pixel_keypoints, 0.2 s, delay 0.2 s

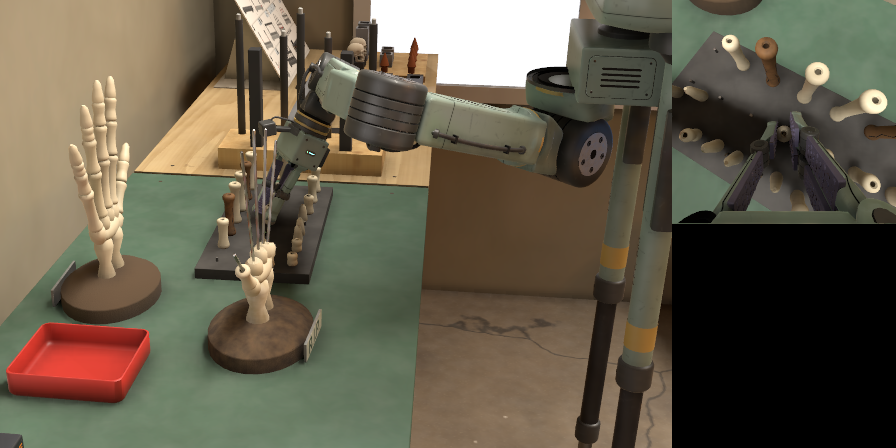R -112 -27 1665, -44 88 18, -40 -37 84, 14. Base. Camera 1491, 1 -92 -40

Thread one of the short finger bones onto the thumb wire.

R469363489442462491437453489 B500500500
